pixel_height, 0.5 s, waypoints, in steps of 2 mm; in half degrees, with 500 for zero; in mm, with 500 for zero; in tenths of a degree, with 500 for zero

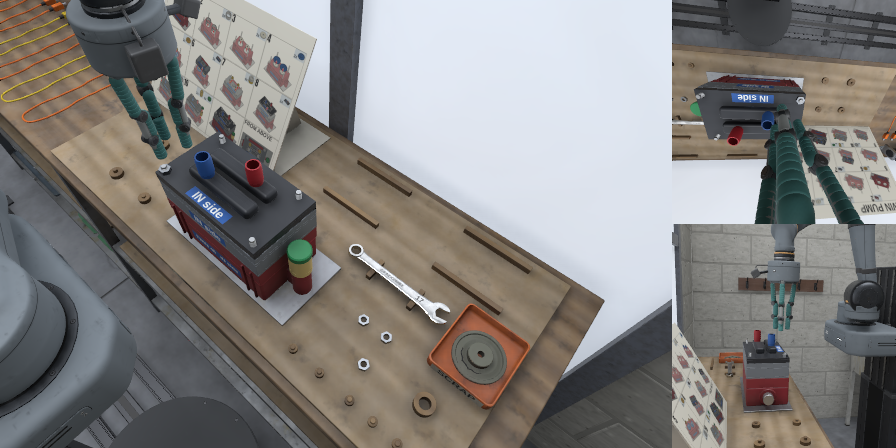R -229 443 467, 1 100 1, -100 1 -9, 29. Base. Camera 1560, 2 81 59, 100 -2 0

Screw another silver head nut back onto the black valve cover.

R236172558498432500500 B500500500
